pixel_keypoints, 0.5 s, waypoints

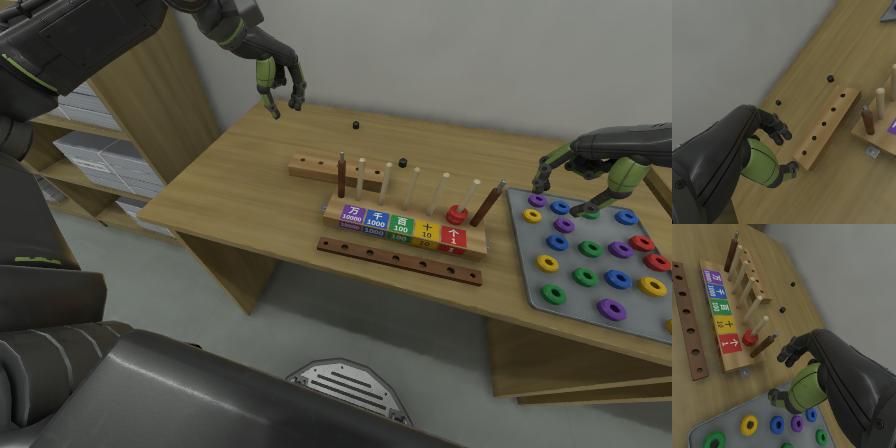R 348 -43 371, -1 61 80, -46 -71 53, 41, tips 15 19 124, 23 74 125, 6 75 126, -10 40 66, -22 39 59. L -99 -229 468, 2 61 79, -66 60 -45, 32, tips 15 -23 124, 24 -70 125, 6 -71 126, -10 -40 66, -21 -40 59. Base. Camera 1225, 0 -62 -78

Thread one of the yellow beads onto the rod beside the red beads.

R797470665746560628714520621t500499500i500500500r500500500l500500500 L434210500t500500500i500499500m500500500l500500500 B500500500
